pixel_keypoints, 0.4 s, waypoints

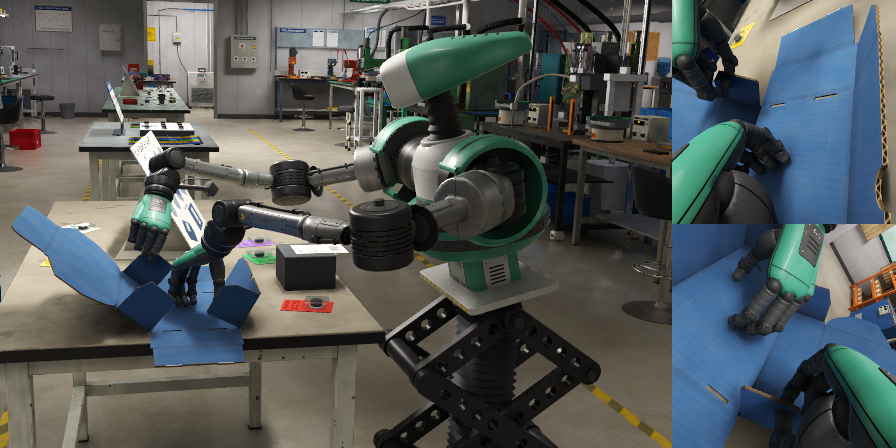R -377 81 1658, -30 94 14, 21 21 -95, 0, tips 17 37 106, 19 51 108, 7 45 63, -10 42 56, -22 41 51. L -255 152 1578, -4 98 21, 75 17 -64, 63, tips 14 -5 124, 21 -82 125, 4 -84 125, -13 -86 122, -27 -88 109. Base. Camera 494, 3 -98 -20

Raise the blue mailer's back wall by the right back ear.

R335489484324568497321573497t503520487i505481483m500500500r500500500l500500500 L366543501380641501353627499t501496500i499497500m499499501r500500500l500499500 B500500500
